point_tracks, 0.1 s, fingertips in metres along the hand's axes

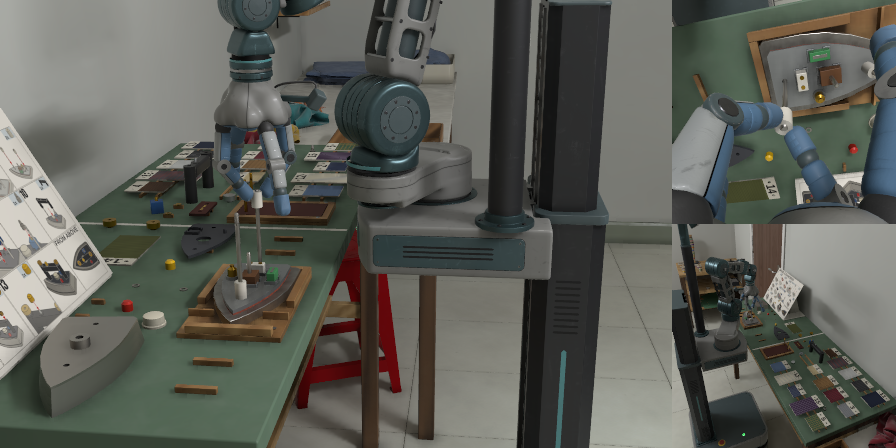R -116 -52 1283, 1 95 32, -89 15 -42, 10, tips 0 -15 157, 97 0 156, 0 14 157, -98 0 155. Base. Camera 493, -2 -95 -31
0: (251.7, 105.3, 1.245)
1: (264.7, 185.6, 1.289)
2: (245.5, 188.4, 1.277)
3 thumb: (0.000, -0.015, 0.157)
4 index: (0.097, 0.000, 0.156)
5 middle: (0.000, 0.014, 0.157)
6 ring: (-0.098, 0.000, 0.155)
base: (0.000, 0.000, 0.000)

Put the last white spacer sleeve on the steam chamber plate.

0: (253.3, 121.4, 1.250)
1: (262.4, 201.1, 1.294)
2: (249.6, 203.1, 1.285)
3 thumb: (0.000, -0.008, 0.154)
5 middle: (0.000, 0.002, 0.151)
6 ring: (-0.097, 0.000, 0.155)
